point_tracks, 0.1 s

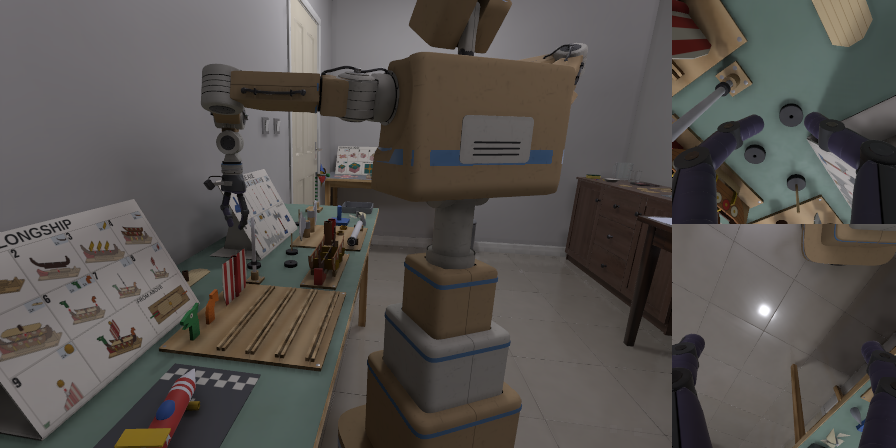R 545 -217 1313, -2 97 25, -95 7 -32, 126, tips 0 -74 146, 0 74 147. L -298 -1 1073, -1 97 25, -77 -16 62, 33, tips 0 25 146, 0 -24 146. Base. Camera 423, 2 -97 -25
0: (489.0, 129.3, 1.283)
1: (501.0, 163.1, 1.336)
2: (468.2, 163.7, 1.290)
3: (0.000, -0.074, 0.146)
4: (0.000, 0.074, 0.147)
10: (232.1, 182.3, 1.044)
11: (229.4, 221.2, 1.090)
12: (240.1, 224.0, 1.057)
13: (0.000, 0.025, 0.146)
14: (0.000, -0.024, 0.146)
base: (0.000, 0.000, 0.000)

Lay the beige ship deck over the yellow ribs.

0: (489.0, 129.4, 1.283)
1: (501.0, 163.2, 1.336)
2: (468.3, 163.7, 1.290)
10: (212.7, 185.5, 1.019)
11: (209.9, 225.1, 1.064)
12: (221.1, 228.1, 1.033)
14: (0.000, -0.025, 0.146)
